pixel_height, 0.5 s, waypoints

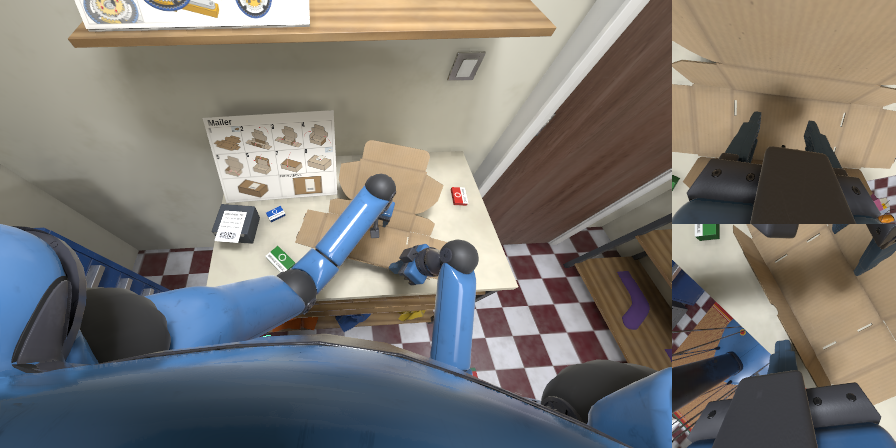R 175 712 260, -39 89 22, 56 4 83, 0. L 131 737 437, 8 98 19, 95 -1 -32, 63. Base. Head 8 60. Camera 825, 1 87 49, 100 -1 0

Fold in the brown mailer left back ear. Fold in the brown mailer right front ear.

R408266119479614489530 L343199125507572480482 B500500500 E500500
